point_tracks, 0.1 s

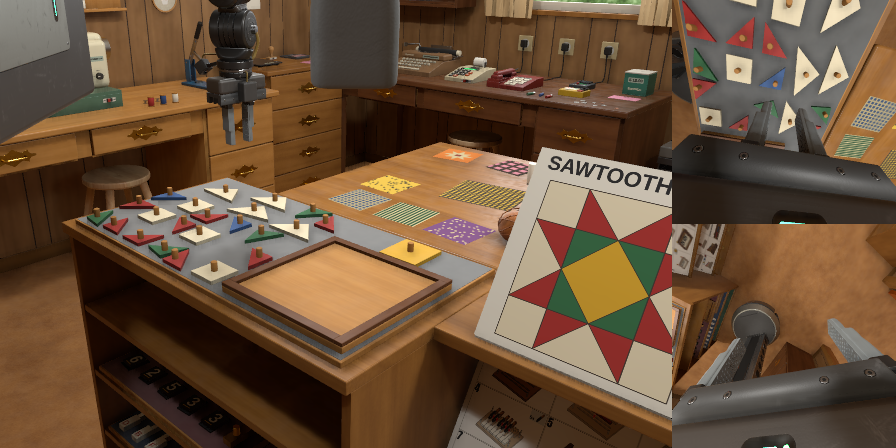R 3 -68 212, 0 93 37, 3 37 -93, 110. L -195 -175 1296, 0 93 37, 70 -26 66, 32. Base. Camera 1318, 0 -93 -37
0: (348.4, -466.7, 0.167)
1: (338.2, 5.5, 0.272)
2: (354.5, 38.6, 0.152)
10: (234.9, 75.2, 1.252)
11: (248.5, 133.5, 1.313)
12: (227.6, 138.0, 1.279)
base: (0.000, 0.000, 0.000)

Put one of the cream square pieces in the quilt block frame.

0: (348.4, -466.7, 0.168)
1: (338.3, 5.1, 0.273)
2: (354.8, 37.4, 0.152)
10: (215.7, 89.9, 1.293)
11: (230.8, 146.2, 1.352)
12: (208.0, 150.1, 1.323)
